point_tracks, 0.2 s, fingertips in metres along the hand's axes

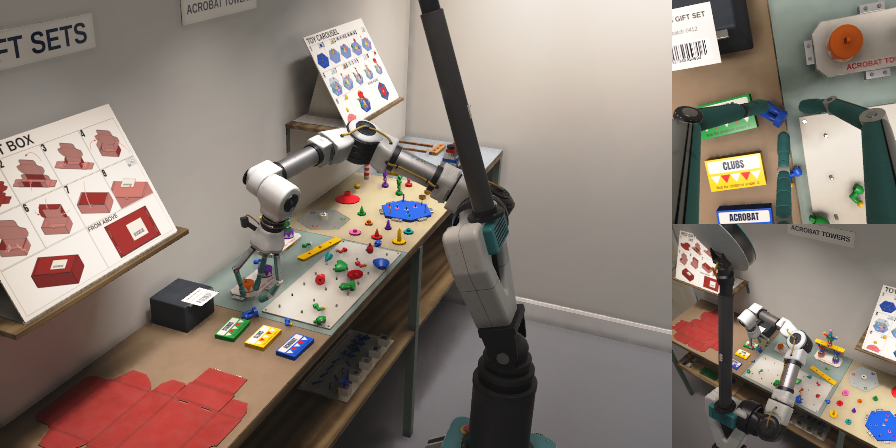R -208 174 1940, -26 83 49, 88 0 47, 39, tips 0 -26 200, 22 13 200, -22 12 199. Camera 1002, 0 -91 -40
0: (263.4, 253.4, 1.881)
1: (242.3, 292.2, 1.927)
2: (264.0, 291.2, 1.954)
3 thumb: (0.000, -0.026, 0.200)
4 index: (0.022, 0.013, 0.200)
5 middle: (-0.022, 0.012, 0.199)

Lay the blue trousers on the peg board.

0: (266.0, 264.4, 1.868)
1: (242.6, 302.1, 1.912)
2: (264.2, 301.1, 1.943)
3 thumb: (0.000, -0.027, 0.200)
4 index: (0.023, 0.014, 0.200)
5 middle: (-0.023, 0.013, 0.200)
